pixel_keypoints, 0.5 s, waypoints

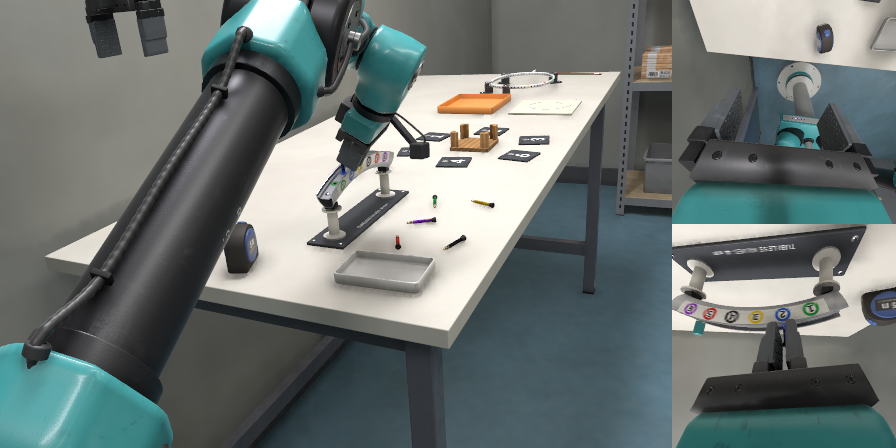R 25 -111 1048, -31 66 68, -45 53 -72, 8. L -300 -259 921, 10 92 37, 83 13 -55, 94. Camera 415, -10 -92 -37

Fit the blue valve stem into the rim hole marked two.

R540317501520394506508411496
